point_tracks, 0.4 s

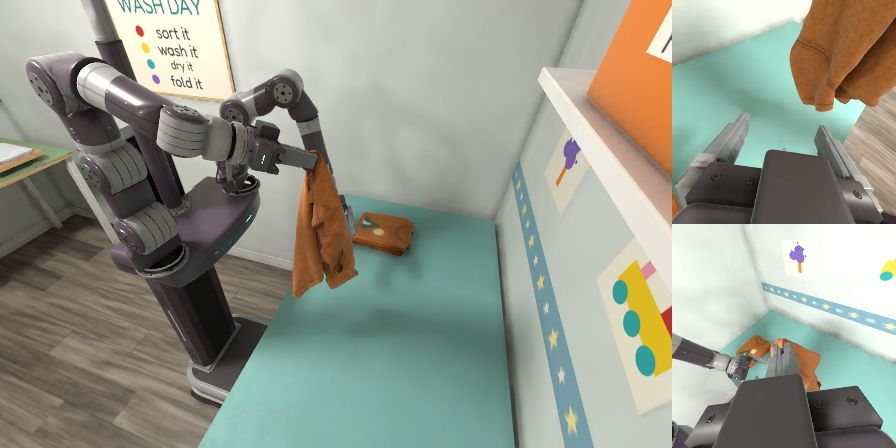R -54 -126 605, 81 7 58, 45 55 -70, 2. L 5 34 969, 23 94 -25, -96 18 -23, 94. Base. Camera 1662, 0 -78 -63
0: (247.3, 145.4, 0.536)
1: (305.0, 156.2, 0.613)
2: (309.5, 160.9, 0.598)
10: (327.8, 198.5, 1.000)
11: (318.8, 237.2, 0.957)
12: (353.7, 230.4, 0.982)
base: (0.000, 0.000, 0.000)

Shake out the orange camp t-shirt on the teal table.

0: (247.4, 145.5, 0.536)
1: (305.3, 156.5, 0.612)
2: (309.4, 160.6, 0.598)
10: (327.7, 198.4, 1.000)
11: (318.7, 237.0, 0.957)
12: (353.6, 230.3, 0.983)
